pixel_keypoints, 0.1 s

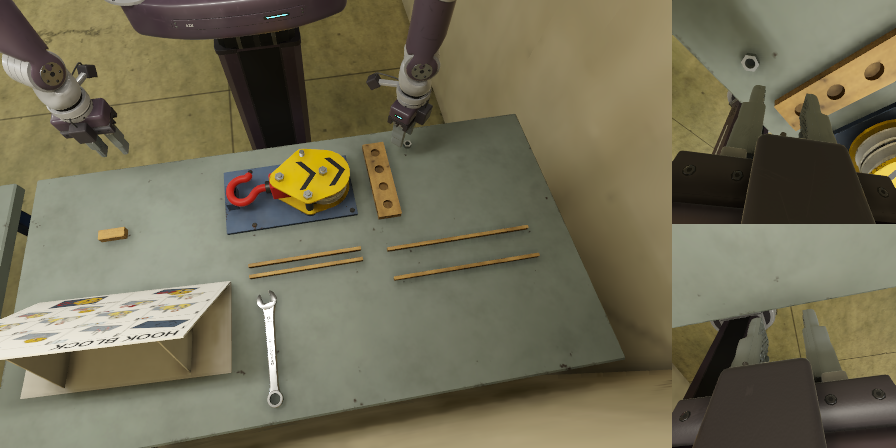R -486 -167 805, 1 39 92, -99 14 -5, 35. L 159 -215 885, 0 41 91, -58 74 -33, 35. Base. Camera 816, 0 -40 -92

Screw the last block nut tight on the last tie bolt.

R242329500 L583305518571373514576347517 B500500500
